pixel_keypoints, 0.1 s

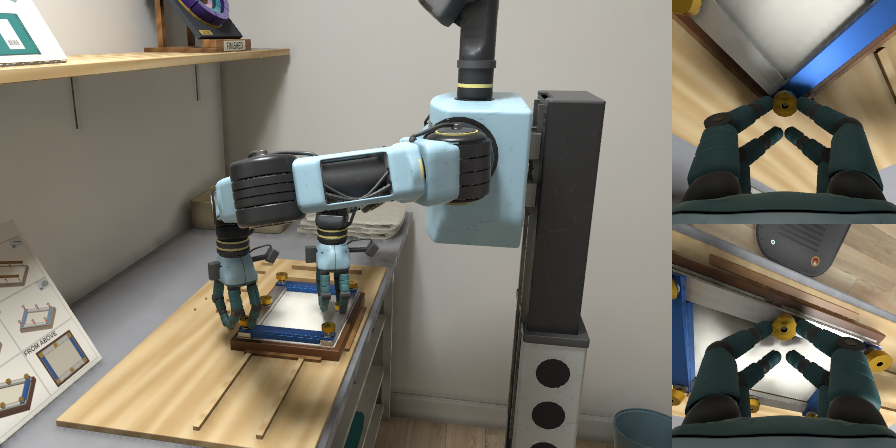R -7 160 1269, 0 96 29, 15 28 -95, 21, tips 19 -18 131, 19 19 131, -19 10 128, -19 -11 129. L -185 180 1185, 1 96 28, 58 23 -78, 21, tips 18 19 131, 19 -18 131, -19 -9 128, -19 8 128. Base. Camera 1403, 0 -96 -29

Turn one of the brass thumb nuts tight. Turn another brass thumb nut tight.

R495533500495613495497621506t500503499i500495498m500499500r500501500 L398552500404645505398638495t500496498i500505498m500500500r500500500 B500500500
